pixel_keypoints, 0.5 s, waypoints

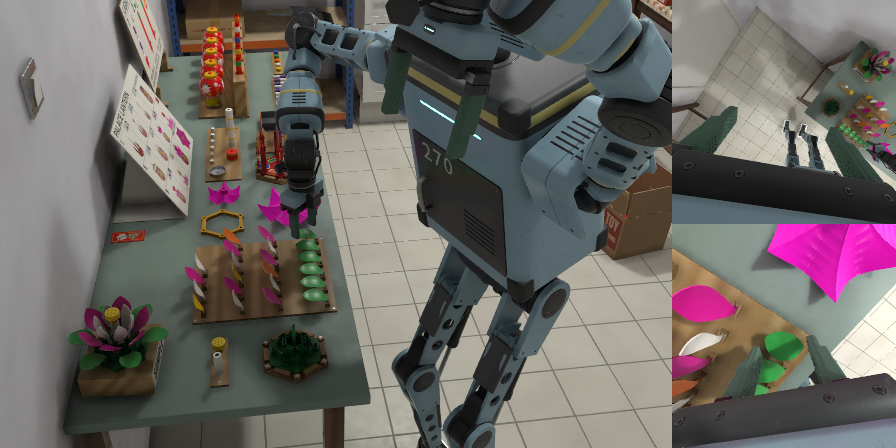R -79 8 1749, 1 81 59, 59 -48 65, 55. L 97 -111 791, -18 86 48, -52 -50 69, 110. Base. Camera 1084, 0 -81 -59

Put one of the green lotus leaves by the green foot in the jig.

R466454508465518516471510499 L613190500 B500500500
